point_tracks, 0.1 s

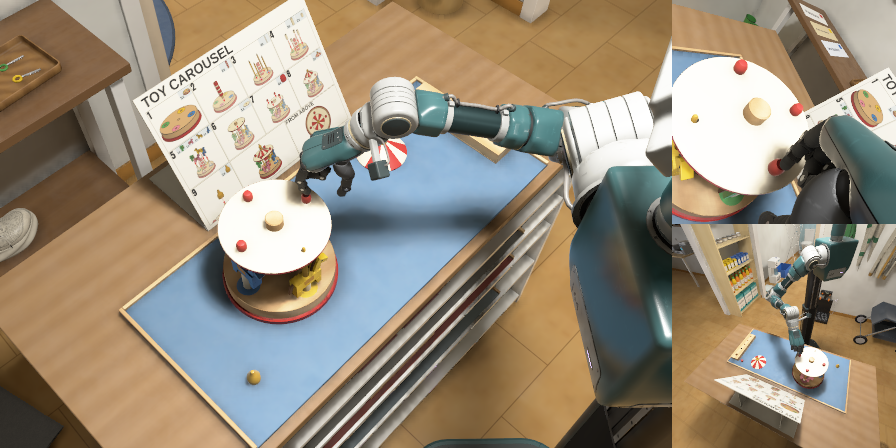R -21 -60 1234, -2 56 83, -100 -5 2, 28, tips 15 17 125, 15 76 126, 7 44 74, -10 41 66, -22 39 59. Base. Camera 1193, 1 -56 -83
0: (323.0, 143.4, 1.135)
1: (336.7, 189.3, 1.234)
2: (309.0, 187.8, 1.235)
3: (0.015, 0.017, 0.125)
4: (0.015, 0.076, 0.126)
5: (0.007, 0.044, 0.074)
6: (-0.010, 0.041, 0.066)
7: (-0.022, 0.039, 0.059)
base: (0.000, 0.000, 0.000)

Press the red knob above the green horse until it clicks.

0: (323.3, 142.8, 1.131)
1: (337.9, 188.8, 1.230)
2: (310.1, 187.5, 1.232)
3: (0.015, 0.016, 0.125)
4: (0.015, 0.076, 0.125)
7: (-0.021, 0.039, 0.059)
